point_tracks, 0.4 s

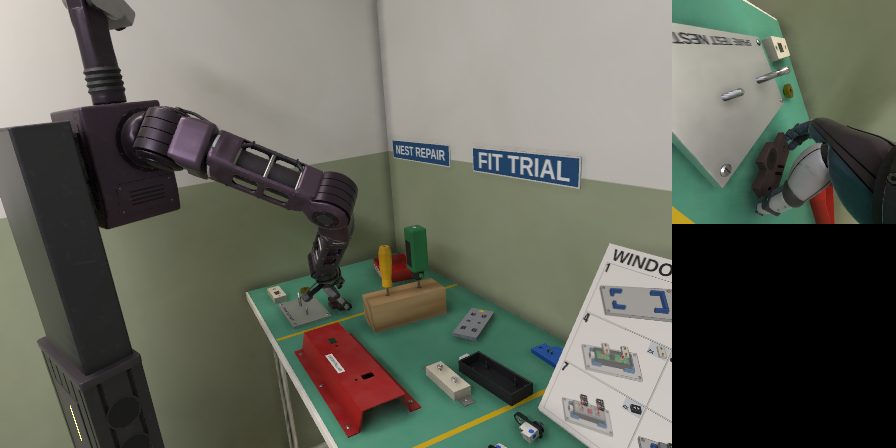R 11 207 1207, 52 73 44, -40 -25 88, 73, tips 13 -2 105, 20 85 105, 4 81 105, -8 36 47, -19 35 43. Base. Camera 549, -11 -95 -28
0: (315.3, 268.8, 1.154)
1: (346.2, 306.3, 1.166)
2: (332.3, 292.4, 1.248)
3: (0.013, -0.002, 0.105)
4: (0.020, 0.085, 0.105)
5: (0.004, 0.081, 0.105)
6: (-0.008, 0.036, 0.047)
7: (-0.019, 0.035, 0.043)
base: (0.000, 0.000, 0.000)

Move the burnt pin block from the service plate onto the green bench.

0: (315.2, 266.6, 1.154)
1: (346.8, 304.9, 1.161)
2: (331.8, 290.2, 1.250)
3: (0.012, -0.008, 0.104)
4: (0.020, 0.087, 0.105)
5: (0.004, 0.087, 0.105)
6: (-0.008, 0.035, 0.047)
7: (-0.018, 0.035, 0.044)
